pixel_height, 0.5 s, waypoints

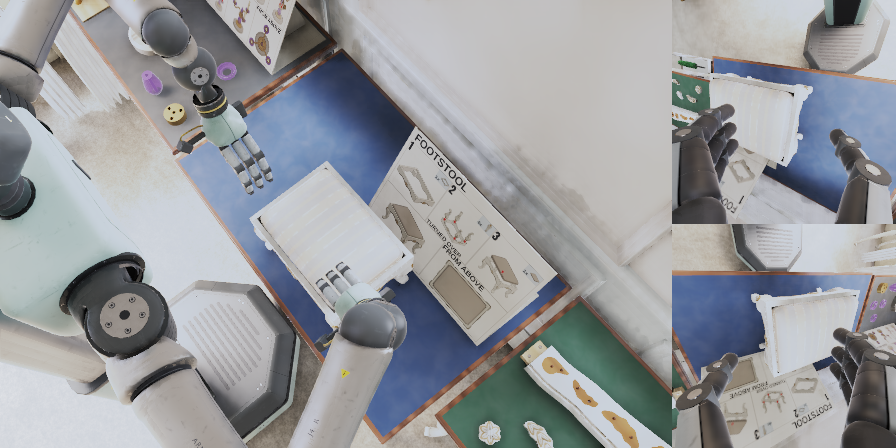R -44 1054 262, -20 90 38, -59 -42 69, 109, tips 0 -64 145, 23 63 147, 0 63 147, -23 63 147. L -265 1054 544, 19 90 -38, -61 41 68, 109, tips 0 64 145, 23 -63 146, 0 -63 147, -23 -63 147. Base. Camera 1379, -7 93 37, 100 7 0

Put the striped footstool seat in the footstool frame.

R352304323499499500501t500500500i500500500m500500500r500500500 L241168326500501500501t500501500i500500500m500500500r500500500 B500500500
